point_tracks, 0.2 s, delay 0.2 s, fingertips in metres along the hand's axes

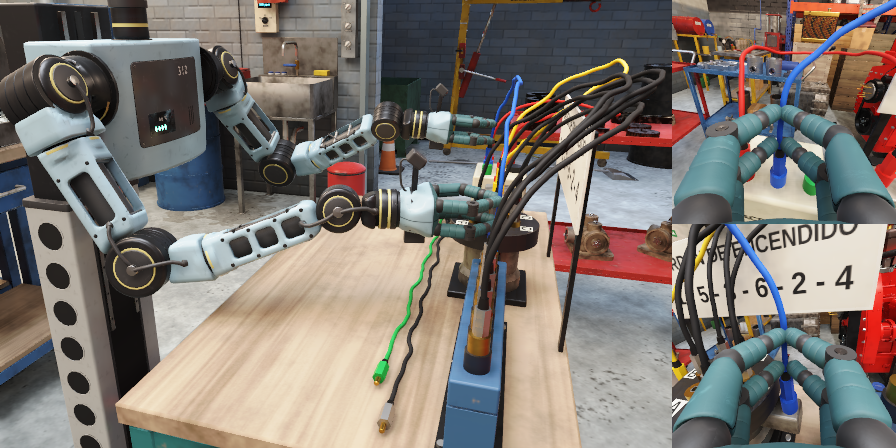R 225 -20 794, 100 2 -3, -3 45 -89, 0, tips 19 -5 131, 19 7 133, -19 10 133, -19 -7 133. L 330 -199 1174, 99 12 -11, -14 29 -95, 0, tips 18 4 131, 19 -9 132, -19 -13 131, -19 4 131. Base. Camera 417, 0 -94 -34
0: (406.4, 208.3, 0.797)
1: (487.2, 206.7, 0.803)
2: (490.2, 212.6, 0.785)
3 thumb: (0.019, -0.005, 0.131)
4 index: (0.019, 0.007, 0.133)
5 middle: (-0.019, 0.010, 0.133)
6 ring: (-0.019, -0.007, 0.133)
10: (431.9, 125.3, 1.187)
11: (488.2, 131.6, 1.165)
12: (487.1, 130.5, 1.184)
13 thumb: (0.018, 0.004, 0.131)
14 index: (0.019, -0.009, 0.132)
15 middle: (-0.019, -0.013, 0.131)
16 ring: (-0.019, 0.004, 0.131)
base: (0.000, 0.000, 0.000)

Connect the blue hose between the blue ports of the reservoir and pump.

0: (405.7, 206.1, 0.796)
1: (486.5, 205.1, 0.802)
2: (489.5, 211.0, 0.784)
3 thumb: (0.019, 0.030, 0.104)
4 index: (0.019, -0.041, 0.085)
5 middle: (-0.019, -0.040, 0.086)
6 ring: (-0.019, 0.040, 0.086)
10: (431.9, 124.1, 1.187)
11: (488.2, 130.7, 1.164)
12: (487.0, 129.6, 1.183)
13 thumb: (0.018, -0.028, 0.105)
14 index: (0.019, 0.038, 0.088)
15 middle: (-0.019, 0.034, 0.090)
16 ring: (-0.019, -0.040, 0.087)
